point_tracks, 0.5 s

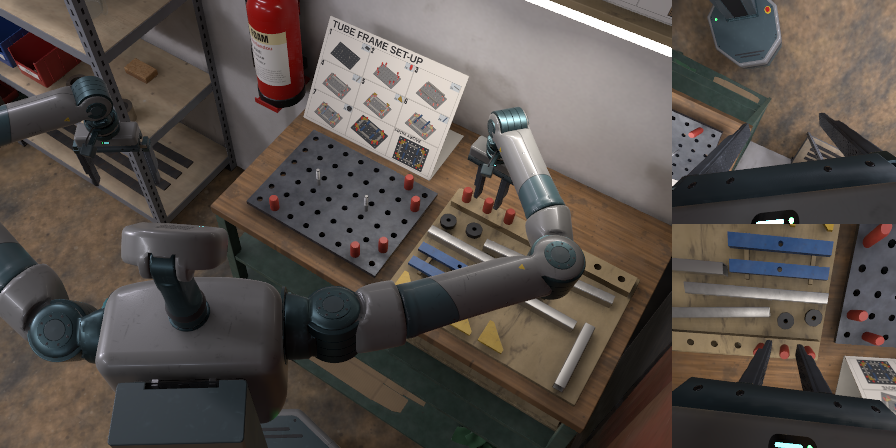R 369 -64 1712, 1 57 82, -78 -51 36, 44. L -484 -106 1627, 2 57 82, -100 3 1, 128. Base. Camera 1510, -2 -56 -82
0: (495.7, 165.6, 1.613)
1: (498.4, 203.5, 1.700)
2: (475.8, 190.3, 1.723)
10: (110.5, 143.0, 1.528)
11: (93.3, 178.1, 1.627)
12: (157.2, 176.4, 1.626)
base: (0.000, 0.000, 0.000)

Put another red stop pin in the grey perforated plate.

0: (522.7, 173.9, 1.628)
1: (524.3, 211.1, 1.715)
2: (501.7, 197.8, 1.739)
10: (110.6, 143.0, 1.528)
11: (93.4, 178.1, 1.627)
12: (157.3, 176.4, 1.626)
